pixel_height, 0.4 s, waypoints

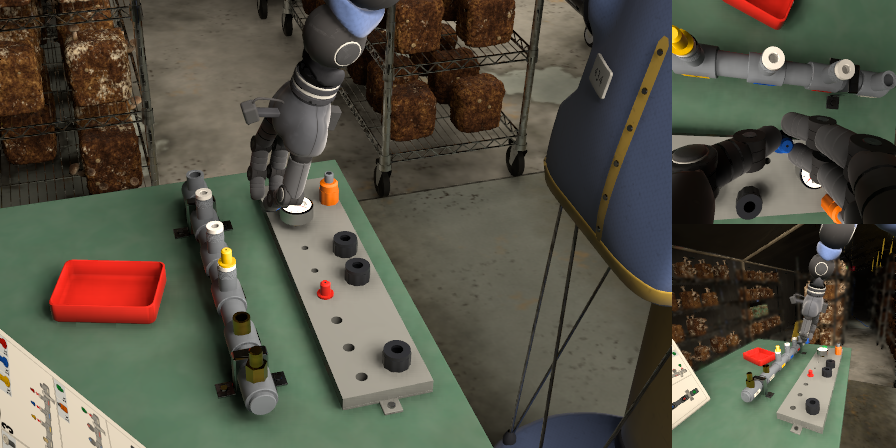R -84 753 1138, -33 94 13, -29 -23 93, 2, tips 0 -14 176, 15 7 176, -15 14 179. Camera 862, 0 58 82, 100 -1 0

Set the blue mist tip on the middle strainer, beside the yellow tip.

R229192121500469502498t500504498i500501500m500493498
